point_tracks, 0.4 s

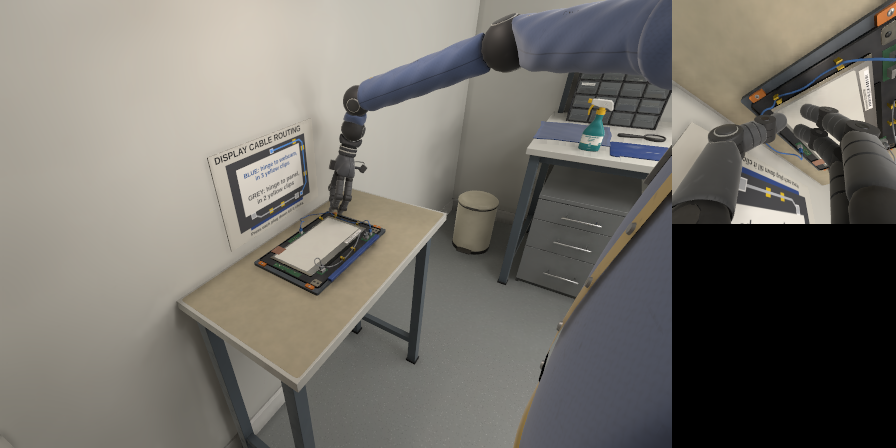R -6 -68 1217, -24 91 34, 31 40 -86, 13, tips 0 -8 174, 15 30 178, -15 24 178. Base. Camera 1468, -5 -85 -52
0: (341.6, 170.6, 1.176)
1: (331.8, 202.0, 1.231)
2: (334.6, 205.3, 1.203)
3: (0.000, -0.008, 0.174)
4: (0.015, 0.030, 0.178)
5: (-0.015, 0.024, 0.178)
base: (0.000, 0.000, 0.000)

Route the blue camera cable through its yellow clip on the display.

0: (340.9, 170.8, 1.174)
1: (331.6, 202.1, 1.230)
2: (334.4, 205.5, 1.202)
